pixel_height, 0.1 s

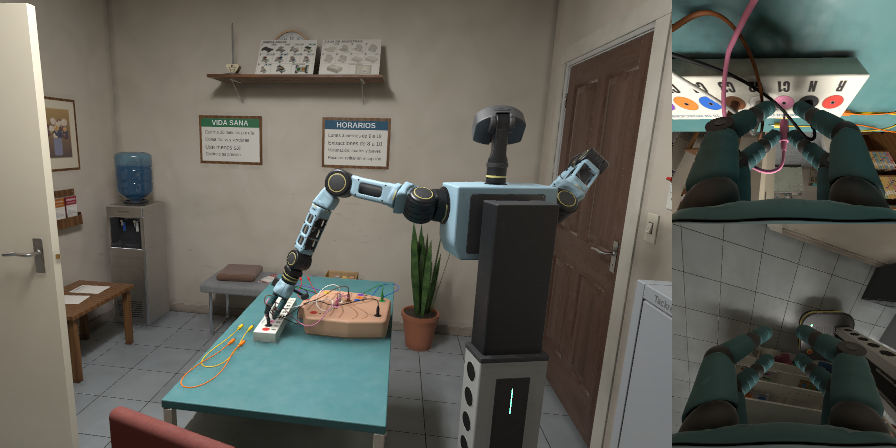R 788 502 1723, 10 99 -1, 12 -2 -99, 24, tips 18 -20 131, 19 20 131, -19 20 131, -19 -20 131. L -215 615 1469, -43 90 5, -13 -1 -99, 17, tips 18 17 131, 19 -17 131, -19 -11 131, -19 11 131. Base. Camera 693, 0 19 98, 100 -2 0

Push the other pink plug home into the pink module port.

R522267191500500500499i500500500m500500500r500500500 L274311078500500500499t500500500i500500500m500514494r500487494 B500500500
